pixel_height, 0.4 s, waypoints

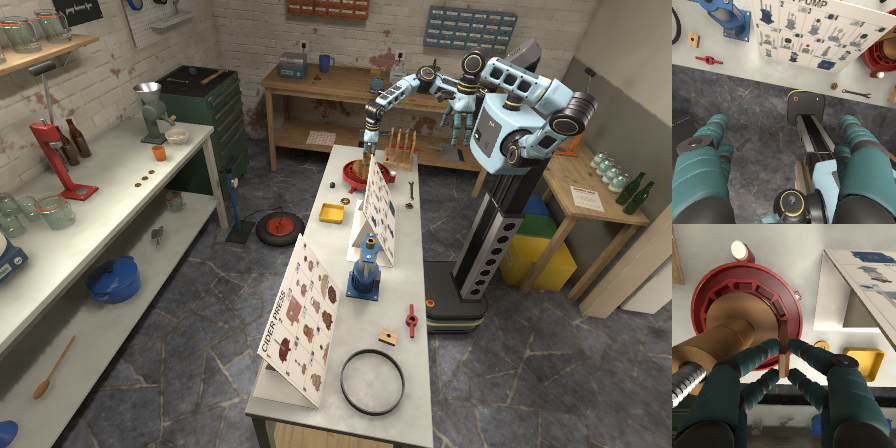R 201 810 1433, 0 100 0, -11 0 -99, 6, tips 19 -11 131, 19 12 131, -19 11 130, -19 -12 130. L 417 488 1039, 0 100 0, -3 0 100, 112, tips 19 66 131, 19 -66 131, -19 -66 131, -19 66 131. Base. Camera 1022, 4 66 75, 100 -6 0

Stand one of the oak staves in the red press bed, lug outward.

R368154212500500500510t500494500i500505500m500506500r500494500 L453131534r500500500 B500500500
